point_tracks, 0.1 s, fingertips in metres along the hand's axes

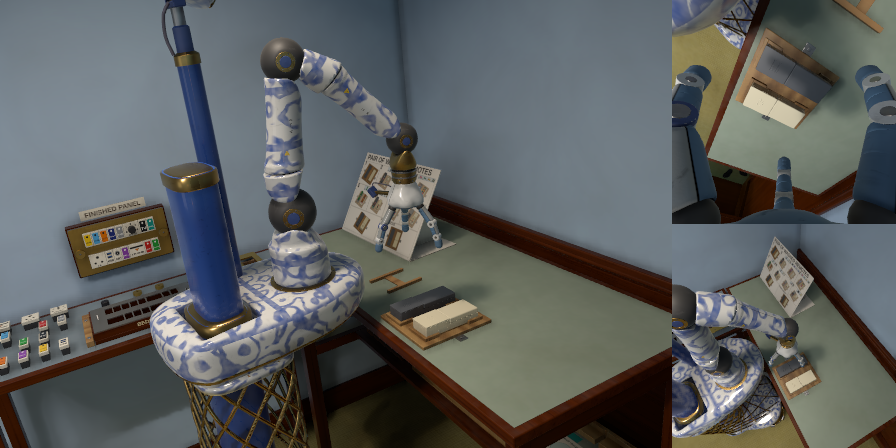R 177 37 1429, 10 94 34, 88 -24 40, 142, tips 0 -82 146, 71 40 147, -71 41 146. Base. Camera 760, -13 -93 -34
0: (404.0, 191.5, 1.388)
1: (378.7, 246.0, 1.396)
2: (433.4, 229.9, 1.461)
3 thumb: (0.000, -0.082, 0.146)
4 index: (0.071, 0.040, 0.147)
5 middle: (-0.071, 0.041, 0.146)
base: (0.000, 0.000, 0.000)

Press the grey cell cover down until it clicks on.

done
